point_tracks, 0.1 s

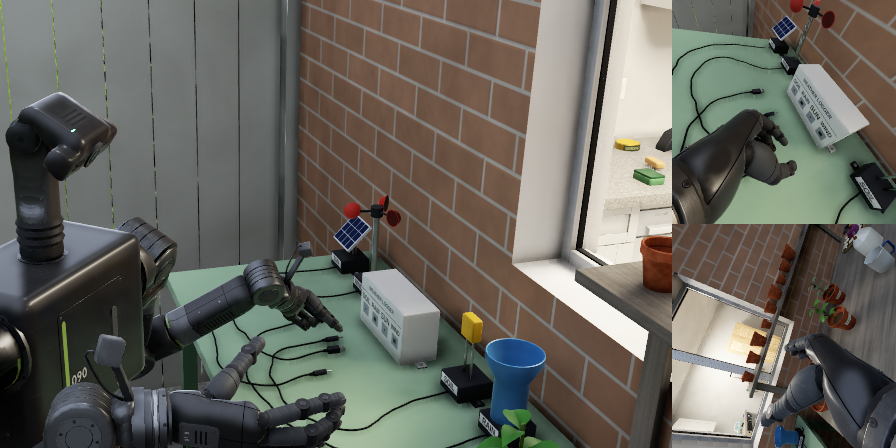R -45 161 956, 67 -39 63, 74 46 -50, 96, tips 15 -12 123, 21 106 124, 4 106 125, -13 107 122, -28 104 102. L -2 210 1889, 75 62 21, 17 12 -98, 15, tips 15 -26 125, 15 -68 126, 6 -44 75, -10 -40 66, -21 -39 59. Base. Camera 984, 3 -93 -35
0: (207.4, 434.2, 0.880)
1: (255.3, 345.0, 0.985)
2: (333.0, 404.2, 0.927)
3: (0.015, -0.012, 0.123)
4: (0.021, 0.106, 0.124)
5: (0.004, 0.106, 0.125)
6: (-0.013, 0.107, 0.122)
7: (-0.028, 0.104, 0.102)
10: (290.7, 288.2, 1.864)
11: (335.6, 324.7, 1.872)
12: (332.8, 320.8, 1.906)
13: (0.015, -0.026, 0.125)
14: (0.015, -0.068, 0.126)
15: (0.006, -0.044, 0.075)
16: (-0.010, -0.040, 0.066)
17: (-0.021, -0.039, 0.059)
base: (0.000, 0.000, 0.000)

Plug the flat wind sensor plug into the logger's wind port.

0: (207.3, 433.8, 0.880)
1: (255.3, 344.7, 0.985)
2: (332.9, 403.9, 0.927)
10: (281.0, 294.2, 1.881)
11: (324.9, 328.0, 1.909)
12: (320.8, 322.1, 1.942)
13: (0.014, -0.025, 0.125)
14: (0.015, -0.068, 0.125)
15: (0.006, -0.044, 0.074)
17: (-0.021, -0.039, 0.060)
